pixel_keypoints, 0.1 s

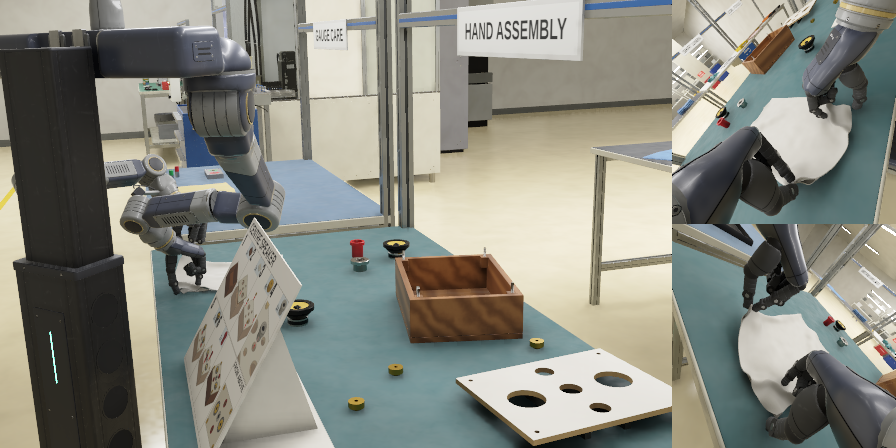R -356 145 1873, 8 95 29, 69 -27 68, 32, tips 15 12 125, 15 74 126, 6 43 74, -10 40 66, -22 39 59. L -372 71 2005, 4 97 24, -93 -5 36, 2, tips 15 -24 124, 19 -37 120, 6 -45 63, -10 -43 56, -22 -42 51. Base. Camera 1412, -4 -97 -24

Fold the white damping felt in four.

R348519502349592506361585500t501506500i500495500m500500500r500500500l500500500 L352472500353539500359540501t502482495i502509495 B500500500
